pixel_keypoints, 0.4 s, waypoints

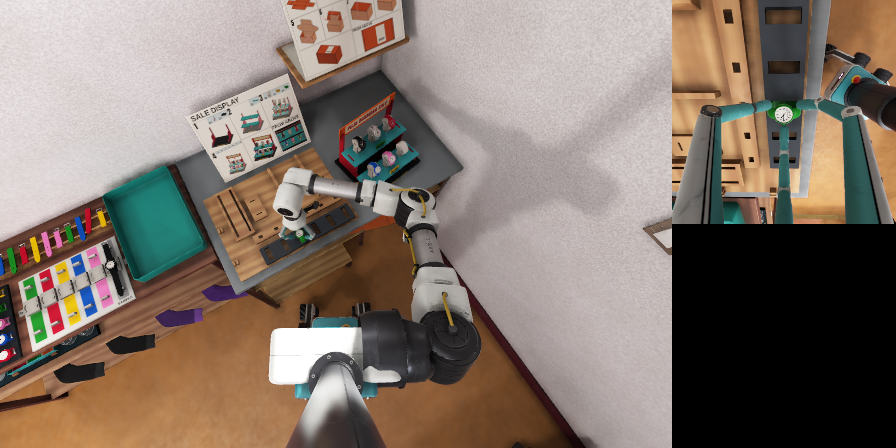R -137 34 1157, 0 35 94, 0 94 -35, 44, tips 0 -28 199, 24 14 199, -24 14 199. Base. Camera 1154, 0 -36 -93

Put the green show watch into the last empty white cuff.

R459495500463505496463519504t500510500i490494500m508495500 B500500500
